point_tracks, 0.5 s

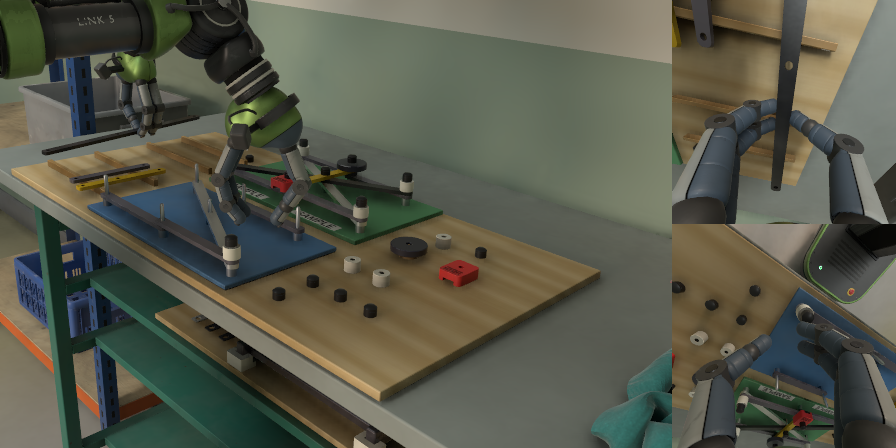R -94 -15 910, -8 92 38, -98 -14 13, 28, tips 0 -22 145, 12 22 146, -12 22 147. L -367 -183 1400, 3 95 32, -76 -19 62, 10, tips 0 13 144, 12 -14 146, -12 -14 146. Base. Camera 429, 4 -93 -37
0: (263.0, 114.9, 0.865)
1: (277.7, 213.1, 0.907)
2: (240.1, 207.9, 0.913)
3: (0.000, -0.022, 0.145)
4: (0.012, 0.022, 0.146)
5: (-0.012, 0.022, 0.147)
10: (133.5, 61.6, 1.362)
11: (136.2, 125.4, 1.409)
12: (145.6, 127.0, 1.391)
13: (0.000, 0.013, 0.144)
14: (0.012, -0.014, 0.146)
15: (-0.012, -0.014, 0.146)
base: (0.000, 0.000, 0.000)

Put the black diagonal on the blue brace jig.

0: (355.2, 130.4, 0.905)
1: (369.1, 223.9, 0.945)
2: (332.4, 219.6, 0.954)
3: (0.000, -0.023, 0.145)
10: (124.0, 62.1, 1.269)
11: (143.5, 130.1, 1.308)
12: (153.6, 127.5, 1.303)
13: (0.000, -0.006, 0.134)
14: (0.012, 0.004, 0.138)
15: (-0.012, 0.005, 0.138)
